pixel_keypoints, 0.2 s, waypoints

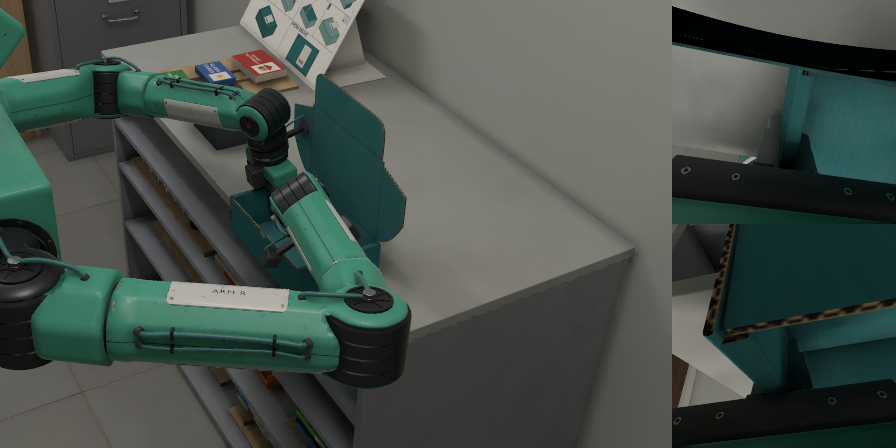R 31 85 1580, 41 57 72, -51 -51 69, 10. L -105 -24 1739, 8 78 63, 52 51 -69, 9. Base. Camera 1777, 5 -82 -57

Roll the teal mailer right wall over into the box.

R488514499522580500515567498 L433397500444482501438473499 B500500500
